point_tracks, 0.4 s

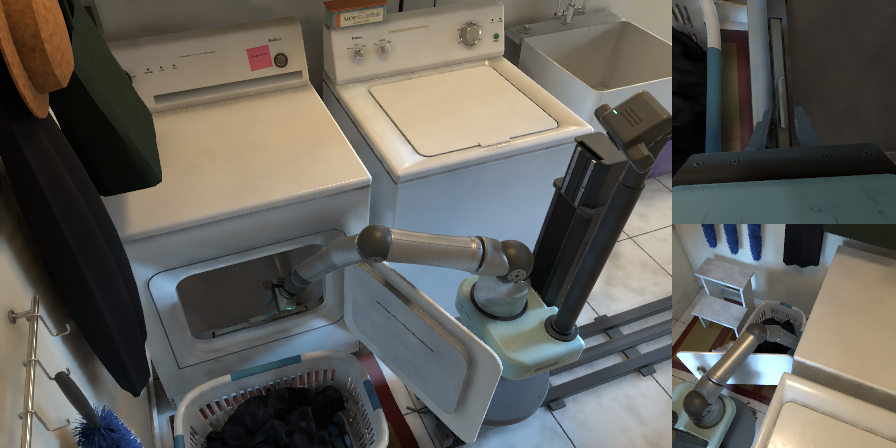R -229 286 1799, -57 58 59, -33 -81 48, 26. Base. Camera 1851, 0 -72 -69
0: (285.4, 290.2, 1.729)
1: (268.9, 314.2, 1.788)
2: (265.3, 302.0, 1.810)
base: (0.000, 0.000, 0.000)

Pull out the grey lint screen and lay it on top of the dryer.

0: (283.5, 294.5, 1.754)
1: (267.3, 318.0, 1.814)
2: (263.7, 305.9, 1.836)
